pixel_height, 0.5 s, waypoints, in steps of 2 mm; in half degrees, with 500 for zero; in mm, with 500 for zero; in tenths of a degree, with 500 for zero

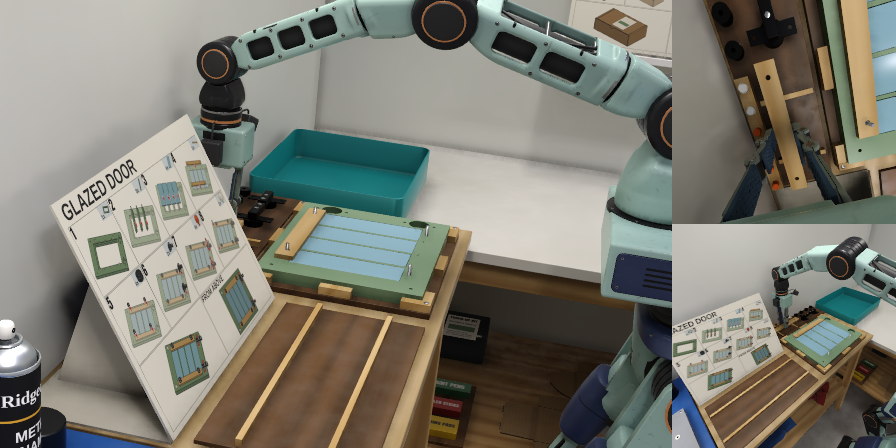R -135 654 1643, 0 100 0, 98 0 -22, 29. Base. Camera 1534, 3 35 93, 100 -9 0

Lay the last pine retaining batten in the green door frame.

R243209461500500500494 B500500500
